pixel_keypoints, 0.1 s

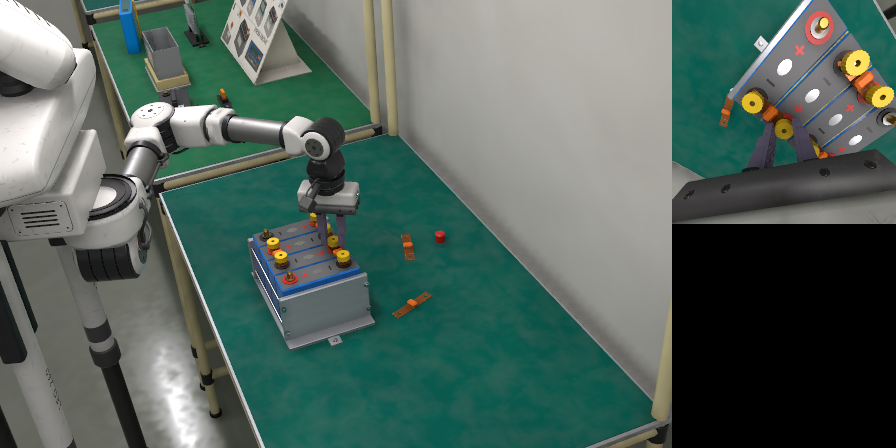R -6 28 1735, 8 82 56, -97 -6 22, 24. Base. Camera 1160, -8 -82 -57

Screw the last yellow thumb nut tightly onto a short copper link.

R491442500502523498490515503 B500500500
